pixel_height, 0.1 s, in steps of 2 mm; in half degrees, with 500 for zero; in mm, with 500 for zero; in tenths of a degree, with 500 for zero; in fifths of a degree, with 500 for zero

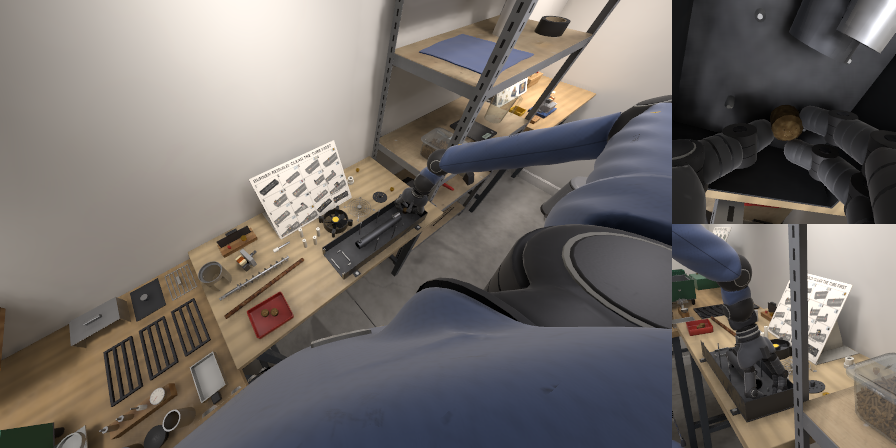R 343 858 689, 3 96 28, -85 -12 51, 14, tips 0 -20 175, 15 22 178, -15 11 175. Base. Head -24 55. Camera 1727, 0 82 57, 100 0 0

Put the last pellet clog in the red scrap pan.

R406208434500500500486t500506498i500489497m500500501 B500500500
